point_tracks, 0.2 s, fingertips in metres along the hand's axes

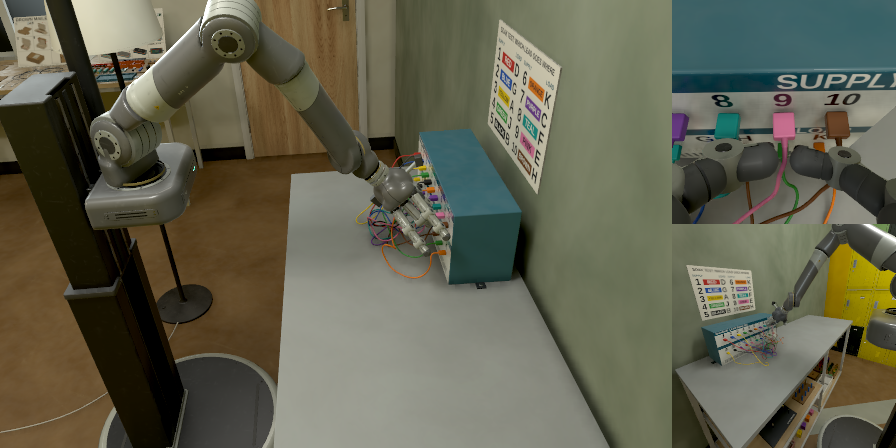R 241 -20 1336, 76 53 37, -1 58 -81, 7, tips 0 -16 157, 30 121 161, 0 14 160, -30 124 158. Base. Camera 893, -5 -83 -55
0: (396.3, 188.7, 1.292)
1: (429.8, 212.2, 1.347)
2: (431.2, 218.4, 1.325)
3 thumb: (0.000, -0.016, 0.157)
4 index: (0.030, 0.121, 0.161)
5 middle: (0.000, 0.014, 0.160)
6 ring: (-0.030, 0.124, 0.158)
base: (0.000, 0.000, 0.000)

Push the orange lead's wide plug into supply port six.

0: (398.3, 186.8, 1.290)
1: (429.9, 211.5, 1.349)
2: (431.6, 218.3, 1.324)
3 thumb: (0.000, -0.019, 0.158)
4 index: (0.030, 0.125, 0.157)
5 middle: (0.000, 0.015, 0.160)
6 ring: (-0.030, 0.124, 0.157)
